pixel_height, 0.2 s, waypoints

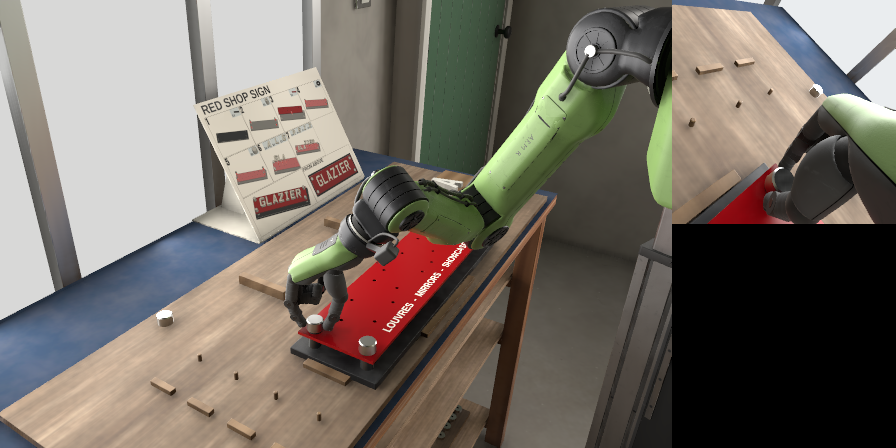R -25 511 696, 0 100 0, -99 0 16, 12, tips 16 29 124, 15 67 125, 7 45 69, -10 42 62. Base. Camera 579, 0 45 89, 100 -1 0

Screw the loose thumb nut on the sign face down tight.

R315320069500500500504t493498500i506502500m500500500r500500500 B500500500
